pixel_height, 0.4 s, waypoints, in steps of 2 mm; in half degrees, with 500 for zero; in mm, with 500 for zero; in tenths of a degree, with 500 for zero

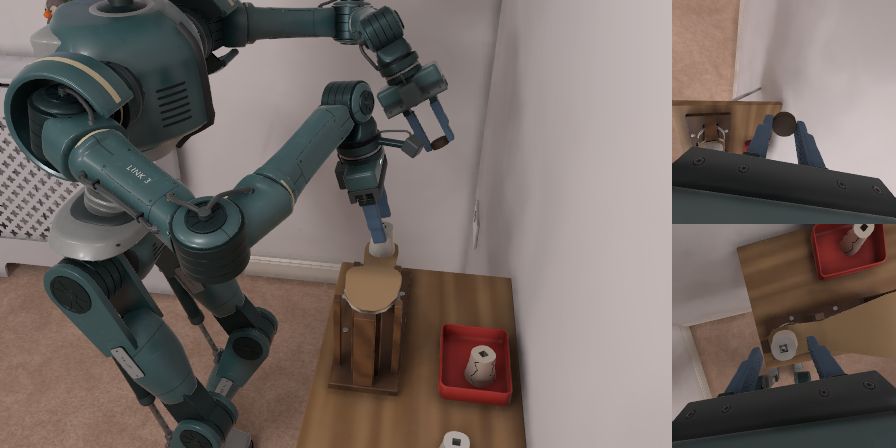R 70 596 874, 26 96 -5, -16 -1 -99, 62. L 175 529 1034, 49 83 -26, 86 -51 -5, 31. Base. Camera 1594, 0 56 83, 100 0 0

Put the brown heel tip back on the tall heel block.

R352216528497500482500 L407166531519500534484 B500500500
